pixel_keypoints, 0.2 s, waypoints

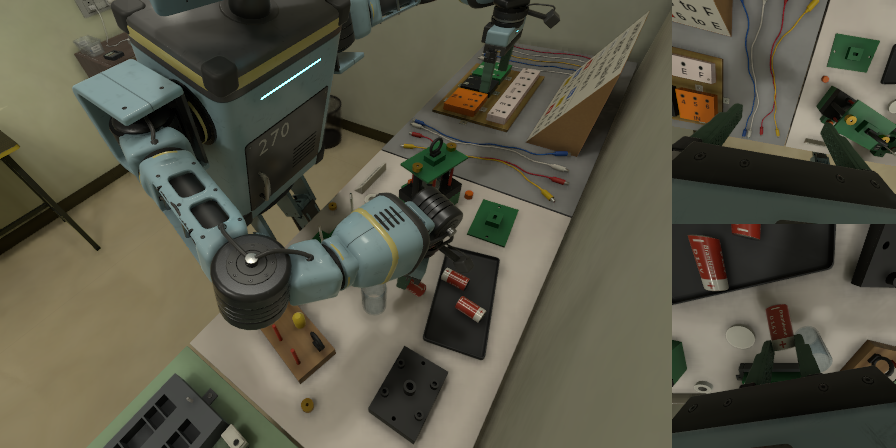R 145 110 744, -7 60 79, -36 73 -58, 29. L 391 -365 866, 10 65 75, -60 64 -48, 110. Base. Camera 731, -10 -65 -75

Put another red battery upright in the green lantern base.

R581520513559556503556568526 L669200500 B500500500
